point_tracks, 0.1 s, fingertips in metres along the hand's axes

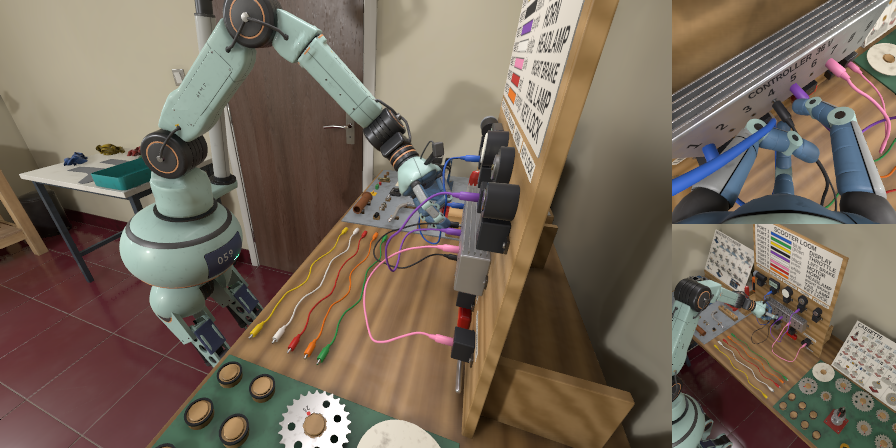R 228 -7 614, 47 83 -32, -85 51 9, 29, tips 0 28 102, 17 10 146, -17 9 147. Base. Camera 1305, -4 -88 -48
0: (414.6, 173.6, 0.652)
1: (457.7, 213.2, 0.612)
2: (436.3, 225.6, 0.616)
3 thumb: (0.000, 0.028, 0.102)
4 index: (0.017, 0.010, 0.146)
5 middle: (-0.017, 0.009, 0.147)
base: (0.000, 0.000, 0.000)

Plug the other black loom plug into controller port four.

0: (409.1, 174.3, 0.662)
1: (453.3, 210.7, 0.616)
2: (432.8, 224.0, 0.622)
4 index: (0.017, 0.010, 0.147)
5 middle: (-0.017, 0.009, 0.146)
